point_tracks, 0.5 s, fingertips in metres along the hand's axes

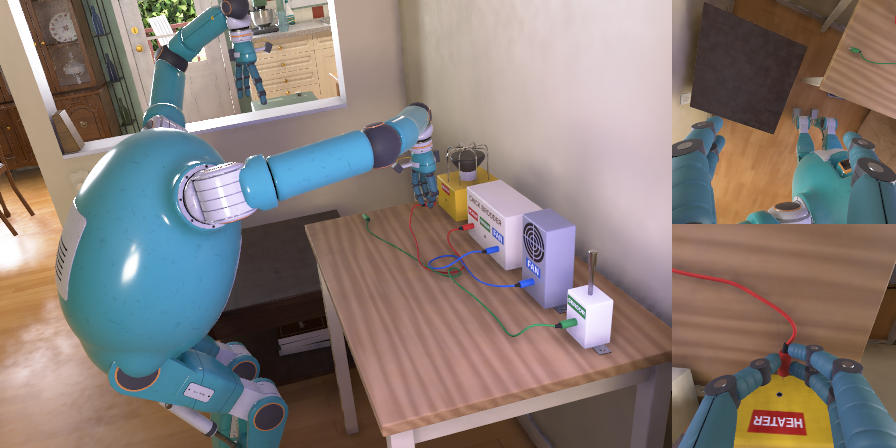R 247 -62 1515, 19 89 42, -32 -35 88, 6, tips 0 -11 145, 12 12 146, -12 12 147. L -229 -354 1556, 13 90 42, 49 31 -82, 126, tips 0 75 145, 12 -74 147, -12 -74 147. Base. Camera 665, -13 -90 -42
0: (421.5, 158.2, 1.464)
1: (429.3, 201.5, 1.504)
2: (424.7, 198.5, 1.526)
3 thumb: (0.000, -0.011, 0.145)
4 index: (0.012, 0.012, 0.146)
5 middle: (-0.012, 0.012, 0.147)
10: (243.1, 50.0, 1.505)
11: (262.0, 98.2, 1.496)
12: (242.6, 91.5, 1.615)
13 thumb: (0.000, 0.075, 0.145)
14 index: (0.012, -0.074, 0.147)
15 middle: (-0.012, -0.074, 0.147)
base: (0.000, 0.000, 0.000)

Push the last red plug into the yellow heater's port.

0: (426.0, 157.2, 1.463)
1: (433.1, 200.1, 1.505)
2: (429.6, 197.8, 1.523)
3 thumb: (0.000, 0.008, 0.136)
4 index: (0.012, -0.002, 0.140)
5 middle: (-0.012, -0.004, 0.140)
10: (243.1, 50.0, 1.505)
11: (262.0, 98.2, 1.496)
12: (242.6, 91.5, 1.616)
